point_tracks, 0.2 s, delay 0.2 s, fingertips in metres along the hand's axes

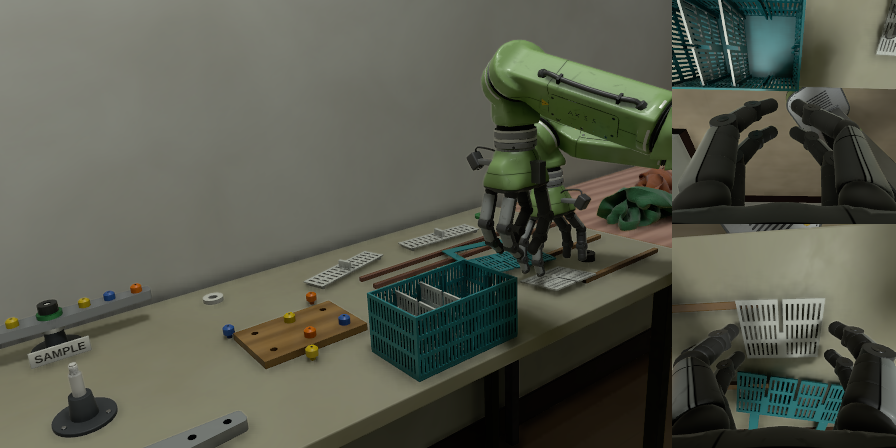R 426 71 1162, 15 97 19, -86 23 -46, 100, tips 18 -58 147, 18 58 146, -18 58 146, -18 -58 147. L 273 32 903, 9 95 29, 84 -23 49, 13, tips 18 15 146, 18 -15 147, -18 -15 146, -18 15 146. Base. Camera 488, -9 -95 -29
0: (547.7, 199.3, 1.139)
1: (573.6, 251.7, 1.190)
2: (531.3, 267.3, 1.134)
3 thumb: (0.018, -0.058, 0.147)
4 index: (0.018, 0.058, 0.146)
5 middle: (-0.018, 0.058, 0.146)
6 ring: (-0.018, -0.058, 0.147)
10: (514.6, 166.5, 0.869)
11: (522.6, 241.3, 0.911)
12: (507.4, 246.7, 0.895)
13 thumb: (0.018, 0.015, 0.146)
14 index: (0.018, -0.015, 0.147)
15 middle: (-0.018, -0.015, 0.146)
16 ring: (-0.018, 0.015, 0.146)
base: (0.000, 0.000, 0.000)

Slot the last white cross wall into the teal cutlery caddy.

0: (550.6, 209.7, 1.144)
1: (576.5, 261.4, 1.194)
2: (534.3, 277.6, 1.139)
6 ring: (-0.018, -0.058, 0.146)
10: (514.7, 166.5, 0.869)
11: (522.8, 241.2, 0.911)
12: (507.4, 246.7, 0.895)
14 index: (0.018, -0.015, 0.146)
